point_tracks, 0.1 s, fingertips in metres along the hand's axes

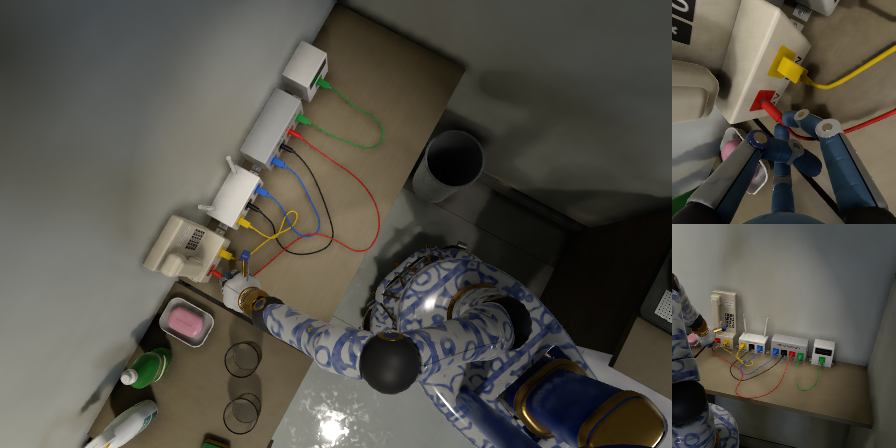R -268 135 1310, -53 -20 83, 70 44 55, 14, tips 0 29 101, 8 2 146, -8 2 146. Base. Camera 1360, -1 -11 -99
0: (243.8, 293.9, 1.210)
1: (219.0, 275.9, 1.300)
2: (230.4, 281.3, 1.319)
3 thumb: (0.000, 0.029, 0.101)
4 index: (0.008, 0.002, 0.146)
5 middle: (-0.008, 0.002, 0.146)
base: (0.000, 0.000, 0.000)

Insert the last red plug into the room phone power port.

0: (241.1, 292.2, 1.210)
1: (214.7, 273.5, 1.297)
2: (229.5, 280.5, 1.322)
3 thumb: (0.000, 0.028, 0.102)
4 index: (-0.015, -0.003, 0.131)
5 middle: (0.016, -0.002, 0.132)
